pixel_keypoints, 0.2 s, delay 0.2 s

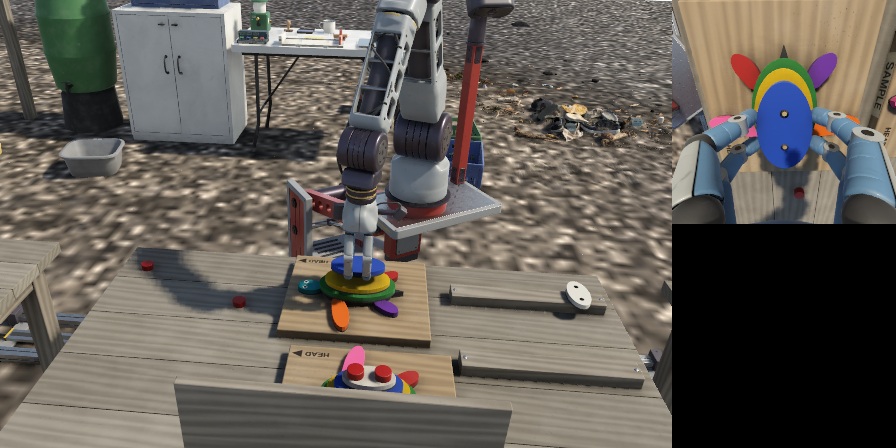R 46 81 1188, -2 87 48, -8 48 -87, 57, tips 18 -36 146, 18 37 146, -18 37 146, -18 -36 146. Camera 752, 2 -87 -49

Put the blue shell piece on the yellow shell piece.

R523495510522559504520583515t500506499i500494499m500492499r500507499
